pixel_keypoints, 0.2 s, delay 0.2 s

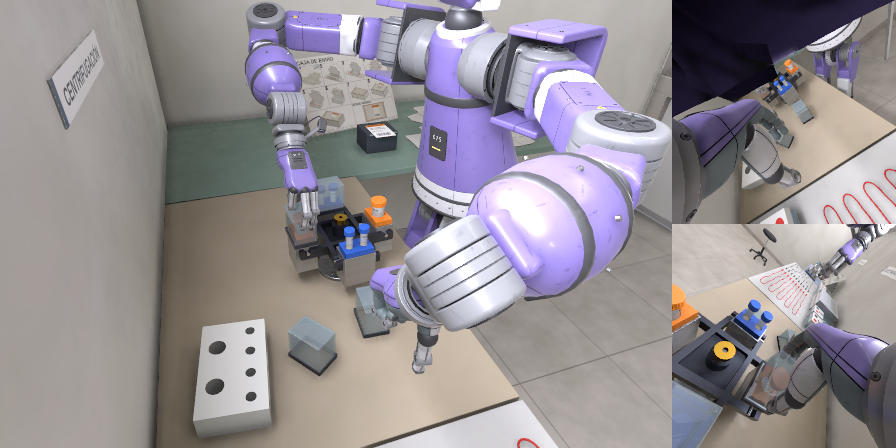R -72 -18 889, -10 85 52, 35 52 -78, 65, tips 13 3 124, 23 83 125, 6 83 124, -11 43 56. L 87 139 518, 0 83 56, 24 54 -80, 61, tips 15 -9 124, 24 -84 125, 6 -84 126, -10 -40 66. Base. Camera 657, 0 -83 -56

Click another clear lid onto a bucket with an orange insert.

R468398492461465487470489500t504542494i499482498m500481497r500500500 L579553497582709494557629501t500501500i500500500m500500500r500499500 B500500500
